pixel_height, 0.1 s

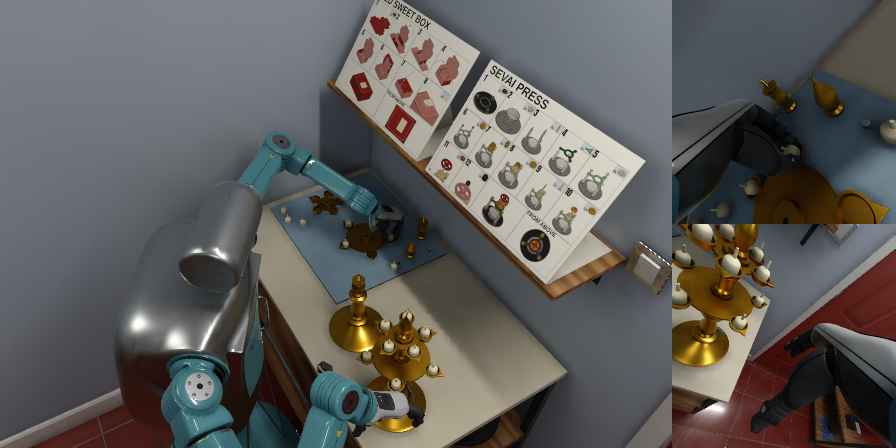R 92 1075 508, 0 100 0, 97 0 25, 96, tips 15 -12 123, 21 106 124, 4 106 125. L 166 1313 1259, 2 100 3, -88 3 -47, 15, tips 16 -32 125, 24 -61 126, 7 -62 125. Base. Camera 1347, 0 71 71, 100 1 0

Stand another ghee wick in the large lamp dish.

L389234035500500500501t500501500i500499500m500499500 B500500500
